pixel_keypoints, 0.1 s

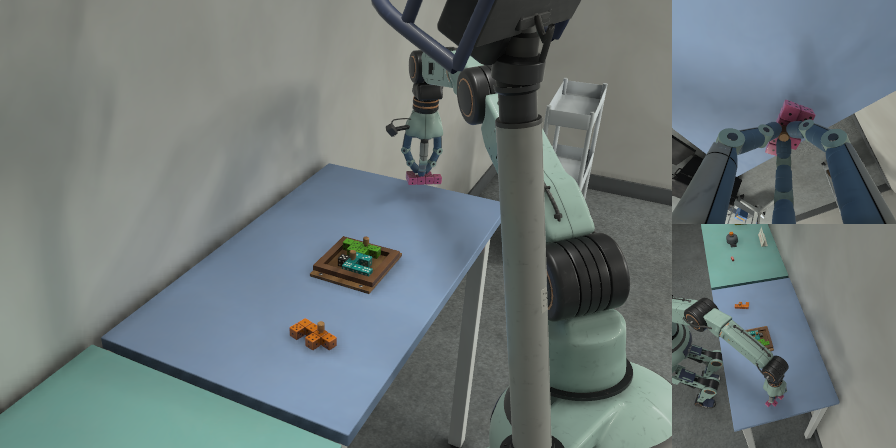R 205 -133 1726, 0 87 49, 6 -49 87, 8, tips 0 -12 146, 11 6 146, -10 6 146. Base. Camera 1608, 0 -87 -49

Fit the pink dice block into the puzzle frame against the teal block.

R587346496584419498583413494t500510495i487493493m513493492
